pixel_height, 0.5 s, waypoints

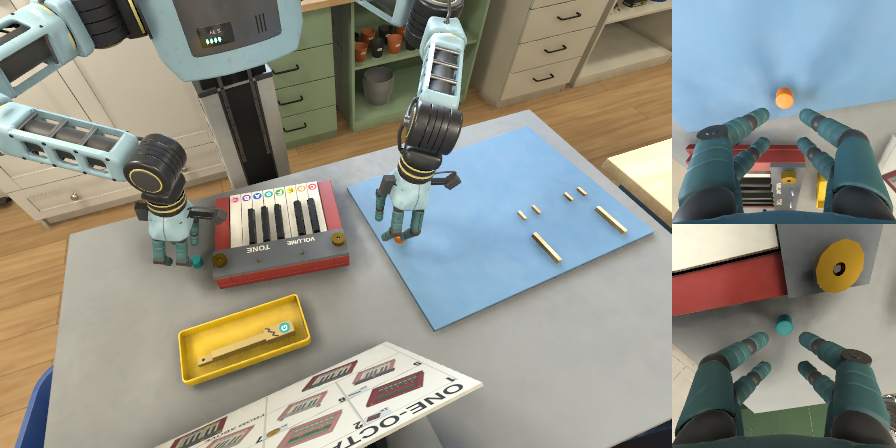R -320 579 402, -20 98 0, 1 1 -100, 31, tips 19 -24 131, 19 23 131, -19 24 131, -19 -23 131. L 80 570 441, -21 98 -4, 19 0 -98, 30, tips 18 24 131, 19 -23 131, -19 -24 131, -19 23 131. Base. Camera 630, -4 79 62, 100 5 0

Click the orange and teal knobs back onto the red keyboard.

R184257023500500500499t500500500i500500500m500500500r500501500 L391233031500500500501i500500500m500500500r500500500 B500500500
